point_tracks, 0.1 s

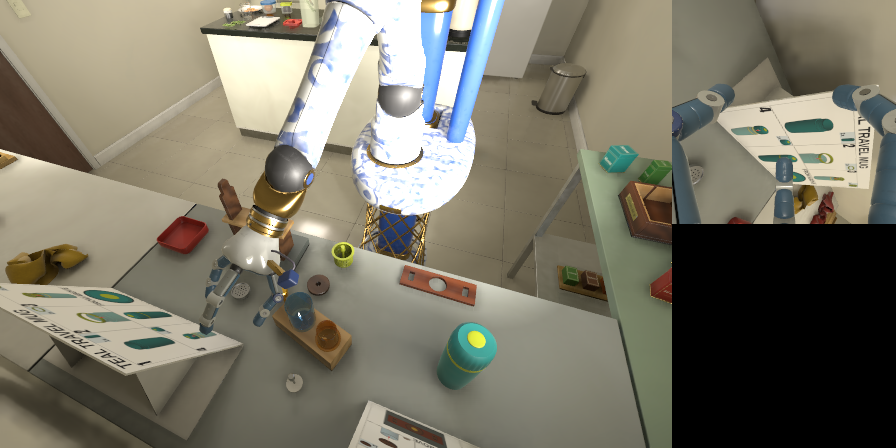R -177 141 491, -43 89 15, -85 -34 -40, 91, tips 0 -54 147, 46 27 146, -46 27 147. Base. Camera 679, -5 -68 -73
0: (255.1, 245.0, 0.473)
1: (258.6, 317.4, 0.513)
2: (190.7, 301.7, 0.469)
3: (0.000, -0.054, 0.147)
4: (0.046, 0.027, 0.146)
5: (-0.046, 0.027, 0.147)
base: (0.000, 0.000, 0.000)

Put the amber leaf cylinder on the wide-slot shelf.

0: (278.7, 250.1, 0.474)
1: (278.2, 322.9, 0.511)
2: (214.0, 300.1, 0.482)
